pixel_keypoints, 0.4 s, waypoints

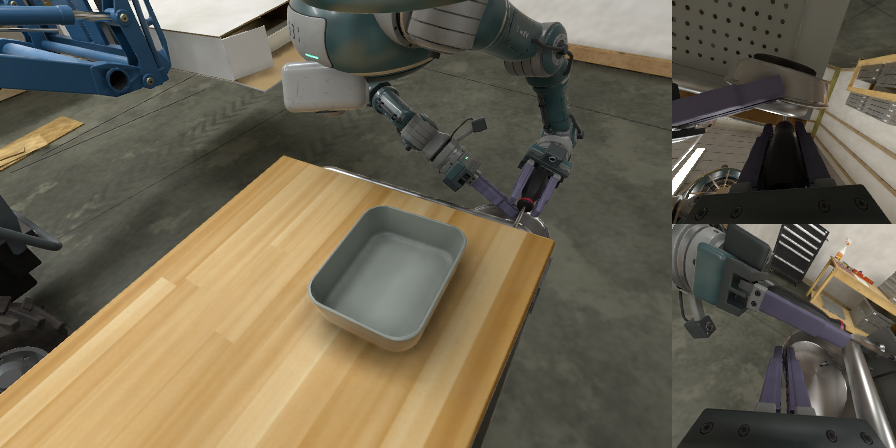R 333 -28 761, 74 67 -11, -46 38 -80, 5. L 328 -36 692, -56 63 -54, 81 54 -21, 32. Camera 1395, -14 -71 -69

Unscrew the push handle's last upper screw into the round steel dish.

R624416498674475495672480501 L705412496687474511686461479
